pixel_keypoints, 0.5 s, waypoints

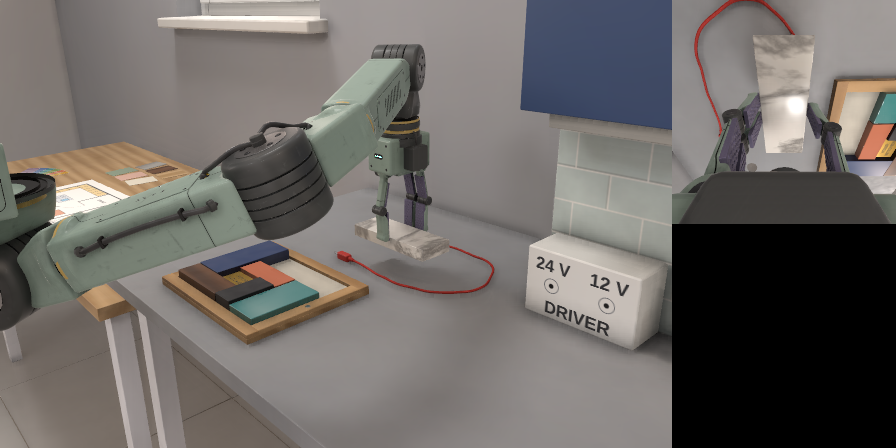R 102 1 1021, 4 94 35, -79 25 -56, 59. Base. Camera 442, -4 -94 -34

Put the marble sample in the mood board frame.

R486399483506501481472518486 B500500500
